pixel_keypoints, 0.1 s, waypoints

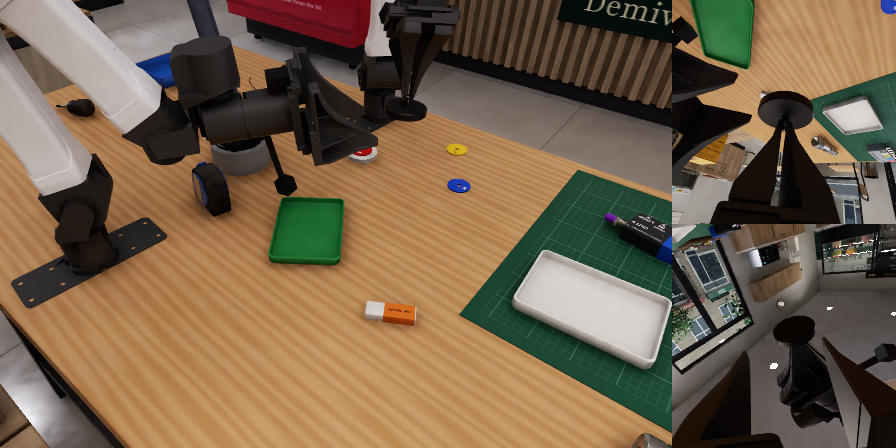R 35 -128 655, 98 -18 7, -17 -65 74, 75. L 94 -171 651, -4 98 18, 100 3 6, 6. Camera 482, 0 -77 -64

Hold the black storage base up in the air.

R436376501533382501518327501 L577158499578304499563304500
